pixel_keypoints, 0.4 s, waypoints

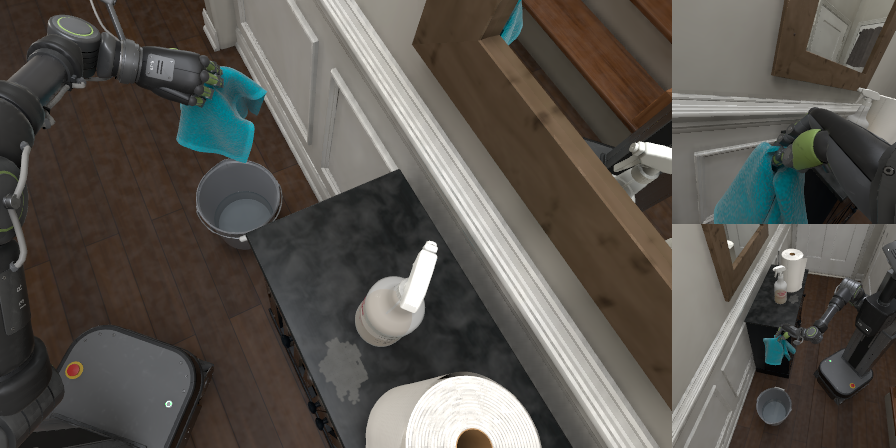R -213 -257 762, 35 -7 93, 92 24 -32, 2, tips 15 37 114, 25 54 111, 7 56 116, -12 47 55, -26 45 51. Camera 1611, 9 -38 -92

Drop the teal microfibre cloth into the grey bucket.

R326212615356234600363233606t508545472i495482491m496474484r500500500l500500500
